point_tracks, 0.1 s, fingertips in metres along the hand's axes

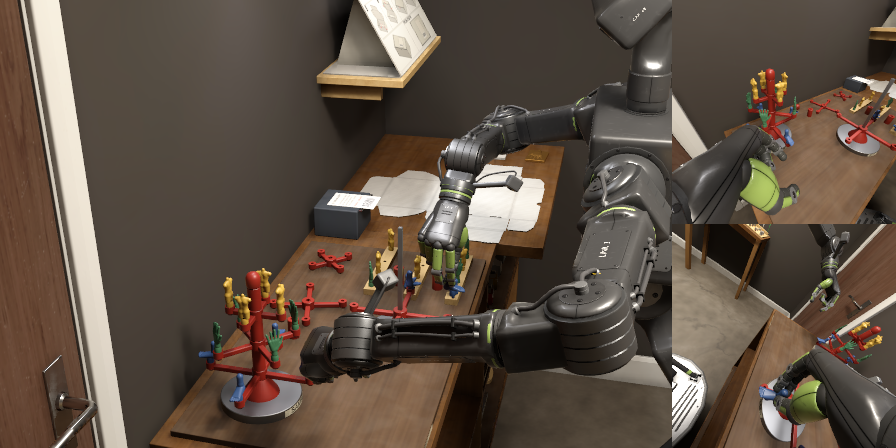R 209 98 1661, 3 91 42, -46 38 -80, 2, tips 15 39 124, 23 55 125, 5 56 125, -10 42 56, -22 42 51. L 21 214 1365, 37 51 78, 82 22 -53, 22, tips 15 -21 124, 15 -73 125, 7 -43 74, -10 -40 66, -22 -39 60. Base. Camera 926, -3 -91 -42
0: (450.2, 216.7, 1.611)
1: (450.5, 273.6, 1.670)
2: (446.2, 278.6, 1.652)
3 thumb: (0.015, 0.039, 0.124)
4 index: (0.023, 0.055, 0.125)
5 middle: (0.005, 0.056, 0.125)
6 ring: (-0.010, 0.042, 0.056)
7 little: (-0.022, 0.042, 0.051)
10: (318.8, 331.9, 1.272)
11: (360.9, 368.9, 1.354)
12: (337.6, 360.4, 1.377)
13 thumb: (0.015, -0.021, 0.124)
14 index: (0.015, -0.073, 0.125)
15 middle: (0.007, -0.043, 0.074)
16 ring: (-0.010, -0.040, 0.066)
17 little: (-0.022, -0.039, 0.060)
base: (0.000, 0.000, 0.000)

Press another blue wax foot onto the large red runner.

0: (444.4, 229.7, 1.597)
1: (445.1, 287.1, 1.654)
2: (439.9, 291.6, 1.639)
3 thumb: (0.015, 0.051, 0.120)
4 index: (0.022, 0.047, 0.122)
5 middle: (0.005, 0.050, 0.122)
6 ring: (-0.010, 0.042, 0.057)
10: (318.9, 332.1, 1.272)
11: (361.1, 369.1, 1.354)
12: (337.6, 360.5, 1.377)
15 middle: (0.007, -0.043, 0.073)
16 ring: (-0.010, -0.041, 0.065)
17 little: (-0.021, -0.039, 0.060)
